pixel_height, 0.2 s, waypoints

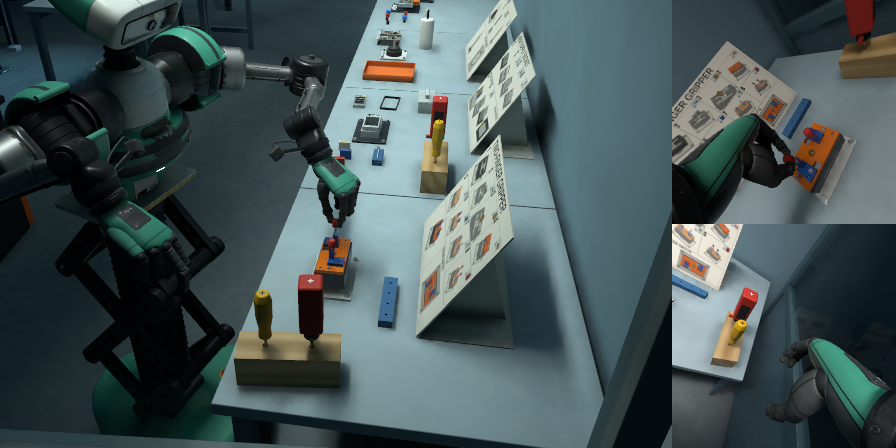R -273 608 761, 0 100 0, 90 0 -43, 65, tips 15 6 124, 23 87 126, 6 87 125, -10 40 66, -21 39 59. L 3 742 1132, 1 100 0, -77 1 64, 3, tips 15 -32 124, 16 -56 126, 6 -44 68, -9 -40 60, -20 -39 54. Base. Camera 883, 0 55 83, 100 0 0

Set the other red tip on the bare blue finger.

R159277275t499499500m500501500r500500500l500500500 L335221137497500502497t501492498i501508497m500500500r500500500l501500500 B500500500
